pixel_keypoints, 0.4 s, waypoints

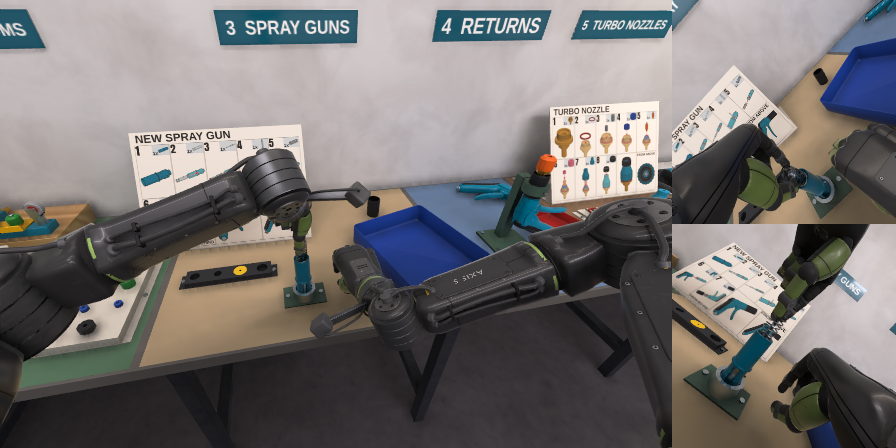R 7 107 613, -18 35 92, -27 -91 30, 4, tips 15 33 124, 16 60 125, 6 44 74, -10 40 66, -21 40 59. L -67 33 555, -5 76 65, 2 65 -76, 10, tips 15 -29 125, 15 -62 126, 7 -45 64, -10 -41 58, -22 -41 52. Base. Head -11 35. Camera 1283, 0 -81 -58

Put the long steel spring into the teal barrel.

R516555501504581502502568499t500501500i500501500m500500499r500500500l499500500 L458437541462527518463518507t501490498i501509498m500500500r500500500l501501501 B500500500
